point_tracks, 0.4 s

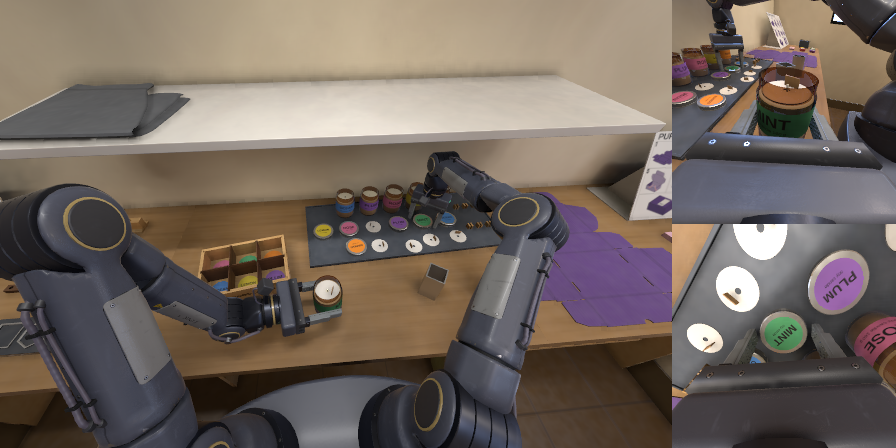R 305 -17 854, 0 69 73, -84 -39 37, 79. L -10 173 569, 95 -11 29, 28 69 -66, 66. Base. Head -8 46. Camera 635, 0 -69 -73
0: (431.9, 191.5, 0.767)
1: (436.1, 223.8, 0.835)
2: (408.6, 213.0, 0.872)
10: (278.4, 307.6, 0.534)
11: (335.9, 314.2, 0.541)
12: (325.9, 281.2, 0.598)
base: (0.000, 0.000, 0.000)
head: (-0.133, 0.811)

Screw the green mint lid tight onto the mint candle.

0: (431.5, 192.6, 0.769)
1: (429.9, 222.4, 0.846)
2: (413.7, 216.0, 0.867)
10: (278.4, 307.5, 0.534)
11: (335.3, 312.0, 0.544)
12: (326.5, 282.8, 0.594)
head: (-0.131, 0.811)
